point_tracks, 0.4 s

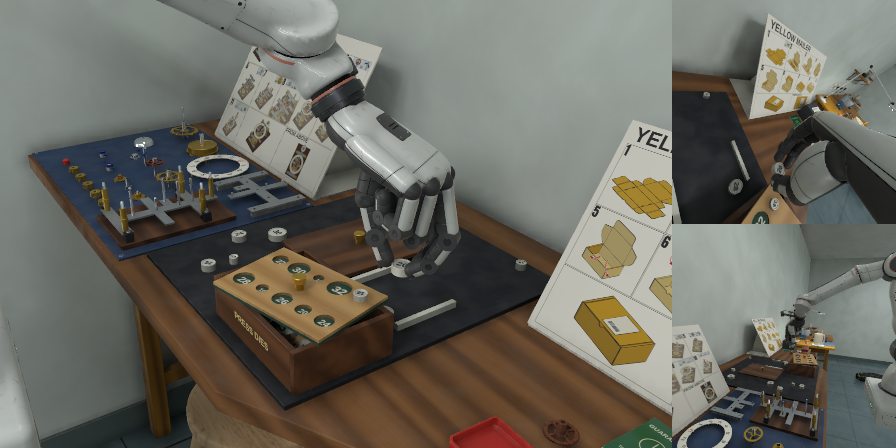R 79 39 864, -3 92 39, 92 18 -36, 19, tips 22 47 176, 34 88 178, 9 87 178, -14 59 85, -30 57 76. Base. Camera 555, 1 -89 -45
0: (407.0, 161.4, 0.817)
1: (384.9, 252.1, 0.871)
2: (414.9, 258.4, 0.857)
3: (0.022, 0.047, 0.176)
4: (0.034, 0.088, 0.178)
5: (0.009, 0.087, 0.178)
6: (-0.014, 0.059, 0.085)
7: (-0.030, 0.057, 0.076)
base: (0.000, 0.000, 0.000)

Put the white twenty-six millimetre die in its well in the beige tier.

0: (331.4, 157.8, 0.807)
1: (318.2, 250.6, 0.858)
2: (335.6, 255.2, 0.848)
3: (0.022, 0.051, 0.175)
4: (0.033, 0.087, 0.177)
5: (0.009, 0.084, 0.177)
6: (-0.014, 0.058, 0.085)
7: (-0.029, 0.057, 0.077)
